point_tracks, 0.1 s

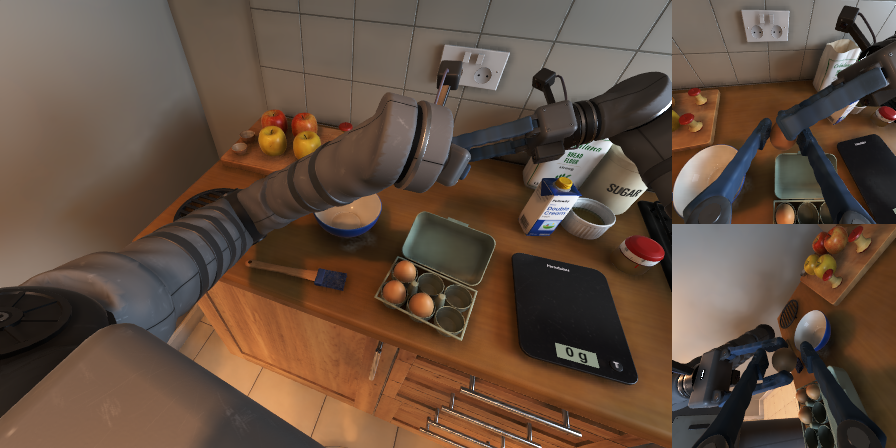R 196 -120 524, -93 17 33, 35 10 93, 51. L 177 -106 520, 45 -12 89, 80 50 -34, 40. Camera 1426, 0 -68 -73
0: (531.8, 133.1, 0.485)
1: (450.9, 144.6, 0.491)
2: (451.0, 157.9, 0.557)
10: (427.4, 154.1, 0.413)
11: (457.4, 167.5, 0.509)
12: (424.7, 152.1, 0.530)

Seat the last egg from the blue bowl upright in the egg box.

0: (531.9, 133.3, 0.485)
1: (451.0, 146.8, 0.500)
2: (451.0, 156.1, 0.548)
10: (427.5, 154.0, 0.413)
11: (456.4, 167.0, 0.510)
12: (425.6, 152.6, 0.529)
